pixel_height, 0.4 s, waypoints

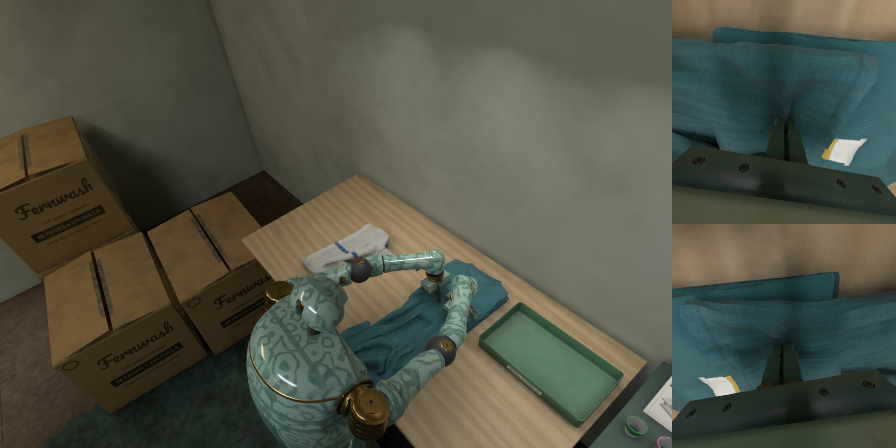R 257 1393 934, -12 98 13, -74 -1 -67, 2. L 217 1392 1015, 8 99 -15, 87 0 50, 3. Base. Camera 1428, -10 67 74, 99 14 0

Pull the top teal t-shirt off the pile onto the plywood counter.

R459307034517500476502 L445292034518500476502 B500500500
